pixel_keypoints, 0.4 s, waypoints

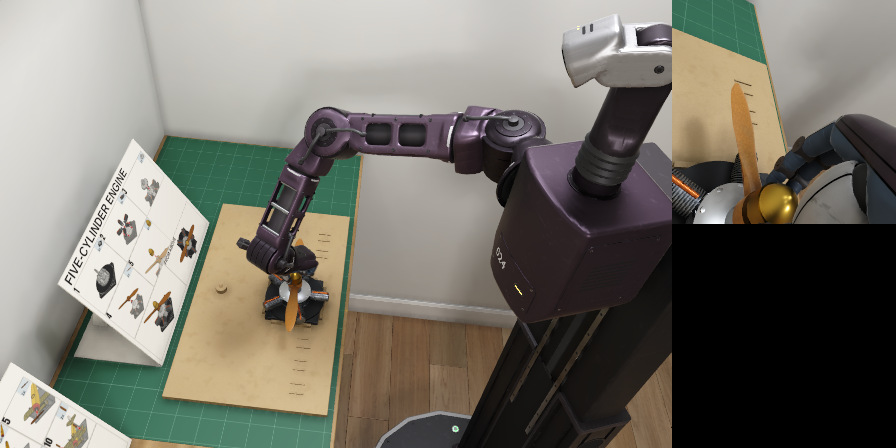R -89 113 1351, -8 65 76, 67 -53 52, 23, tips 13 20 105, 20 55 106, 5 55 106, -9 36 47, -18 35 43. Base. Camera 1179, 5 -68 -73

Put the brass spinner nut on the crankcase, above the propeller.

R459525500452576508465574493t502516496i498490497m500494498r500500500l501499501 B500500500
